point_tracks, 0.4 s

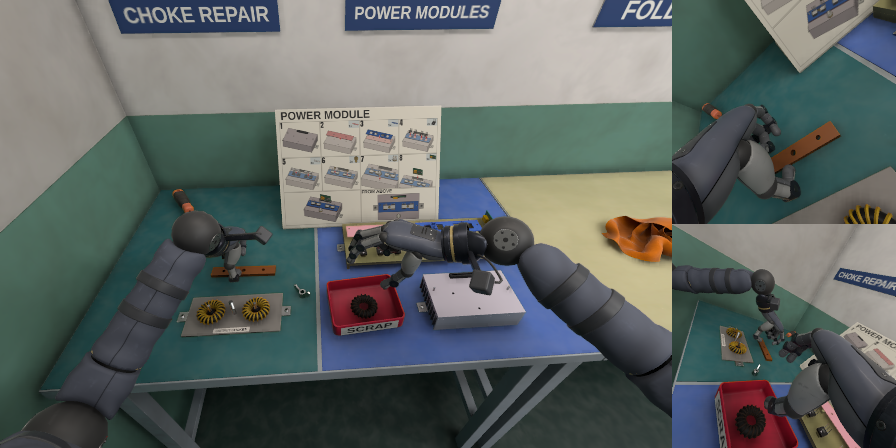R 62 81 572, -54 60 59, -76 -65 -3, 61, tips 16 9 124, 24 85 126, 7 84 126, -10 40 66, -21 39 59. L -216 95 722, 0 76 65, 4 65 -76, 29, tips 16 -16 107, 16 -77 107, 6 -44 74, -10 -40 66, -21 -39 60. Base. Camera 1386, 0 -76 -66
0: (415.6, 228.8, 0.502)
1: (386.3, 282.5, 0.574)
2: (352.6, 253.5, 0.571)
3: (0.016, 0.009, 0.124)
4: (0.024, 0.085, 0.126)
5: (0.007, 0.084, 0.126)
6: (-0.010, 0.040, 0.066)
7: (-0.021, 0.039, 0.059)
10: (228.6, 224.8, 0.644)
11: (237.9, 273.0, 0.703)
12: (241.8, 256.9, 0.740)
13: (0.016, -0.016, 0.107)
14: (0.016, -0.077, 0.107)
15: (0.006, -0.044, 0.074)
16: (-0.010, -0.040, 0.066)
17: (-0.021, -0.039, 0.060)
base: (0.000, 0.000, 0.000)

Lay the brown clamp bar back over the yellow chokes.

0: (415.5, 228.8, 0.502)
1: (386.2, 282.5, 0.574)
2: (352.6, 253.6, 0.571)
5: (0.007, 0.085, 0.126)
10: (229.0, 226.0, 0.646)
11: (238.3, 273.9, 0.705)
12: (242.2, 257.7, 0.743)
13: (0.016, -0.017, 0.106)
15: (0.006, -0.044, 0.073)
16: (-0.010, -0.040, 0.065)
